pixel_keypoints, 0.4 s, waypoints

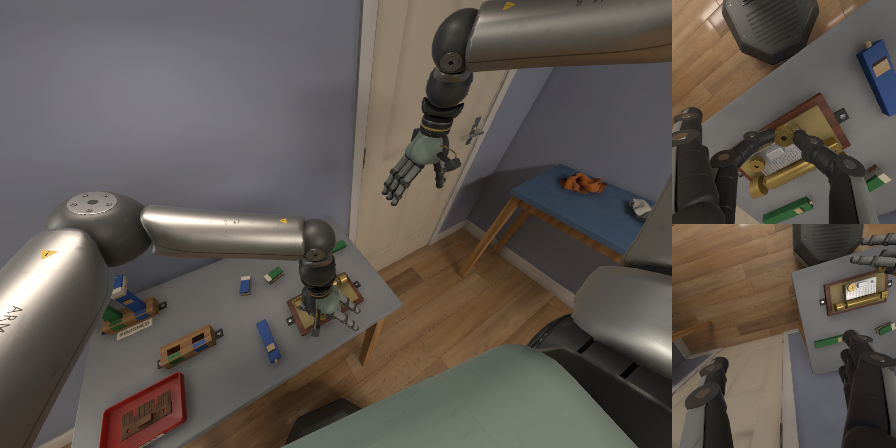R 205 -91 574, 0 70 71, -94 24 -24, 126, tips 0 -75 145, 23 74 147, 0 74 147, -23 74 147. L -37 248 616, 0 70 71, -99 -10 10, 18, tips 0 19 144, 23 -92 137, 0 -17 146, -23 -93 137. Base. Camera 697, 0 -70 -71

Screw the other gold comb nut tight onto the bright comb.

R592379502 L478585548477616541484618543t500486495i500511506m500521491r500510506 B500500500
